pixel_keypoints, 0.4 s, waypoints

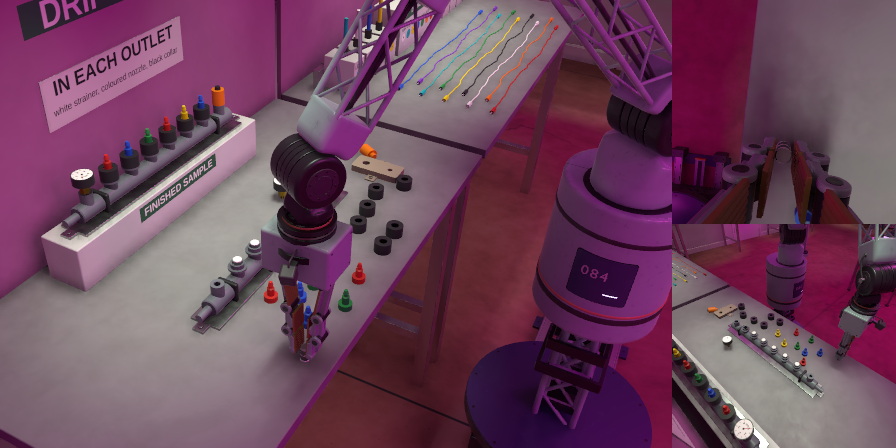R -53 198 1212, -4 81 59, -89 -30 35, 19. Base. Camera 919, 4 -81 -59

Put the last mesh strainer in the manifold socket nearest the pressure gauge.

R469581497477667498460657496 B500500500
